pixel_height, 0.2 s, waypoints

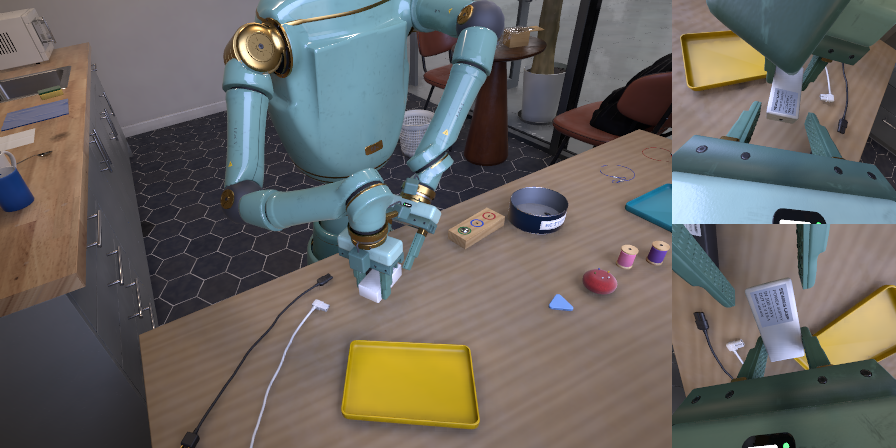R 7 574 568, 1 100 0, 80 0 -60, 45. L 50 557 628, -45 67 -59, -80 -1 60, 62. Camera 668, -7 59 80, 99 11 0

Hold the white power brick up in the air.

R373285094500500500490 L388266097500500500500
